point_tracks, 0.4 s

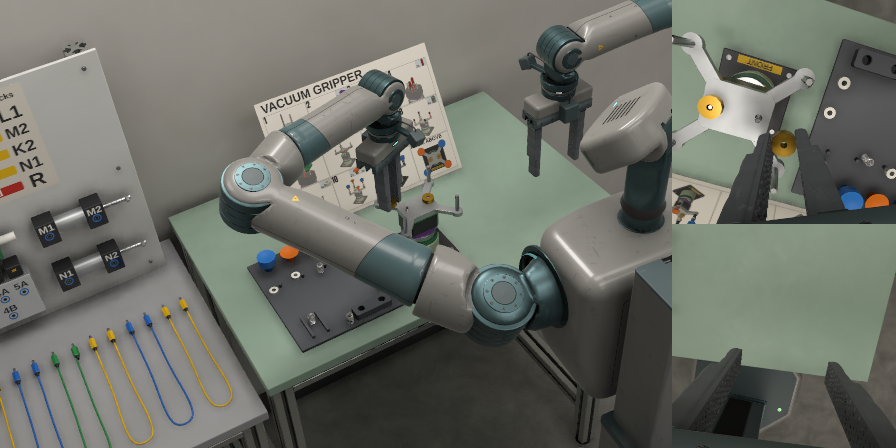R 438 -127 1828, 11 74 67, 89 -37 27, 84. L 109 -48 1828, 11 74 67, -61 58 -54, 23. Base. Camera 1355, -11 -74 -67
0: (556.1, 110.7, 1.748)
1: (531.4, 168.9, 1.814)
2: (574.0, 150.5, 1.842)
10: (385.0, 151.8, 1.748)
11: (382.9, 205.2, 1.816)
12: (395.3, 193.0, 1.839)
base: (0.000, 0.000, 0.000)

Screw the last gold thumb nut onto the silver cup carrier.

0: (556.2, 110.8, 1.748)
1: (531.5, 169.0, 1.814)
2: (574.1, 150.6, 1.842)
10: (391.5, 146.5, 1.741)
11: (393.2, 196.9, 1.816)
12: (397.6, 190.8, 1.828)
